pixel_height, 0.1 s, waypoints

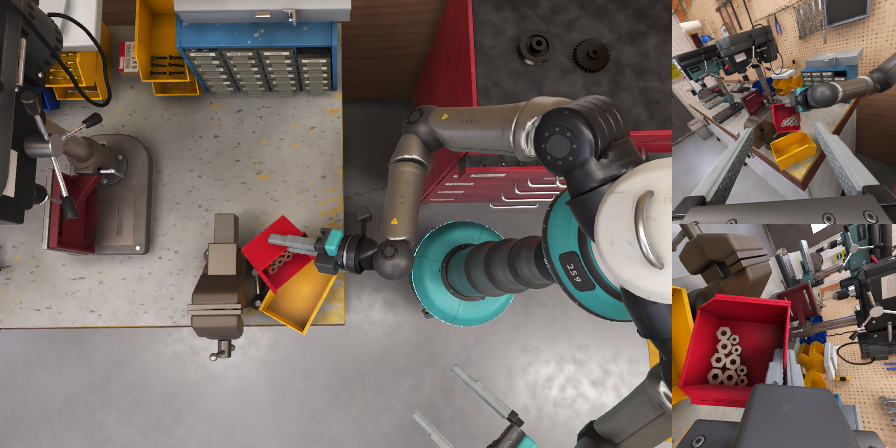R -114 913 95, -91 39 18, -26 -84 48, 2. L 151 760 -151, -71 26 66, 71 20 68, 80. Camera 1140, 0 99 14, 100 0 0

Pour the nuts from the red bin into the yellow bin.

R281253222511497506498 L439394380
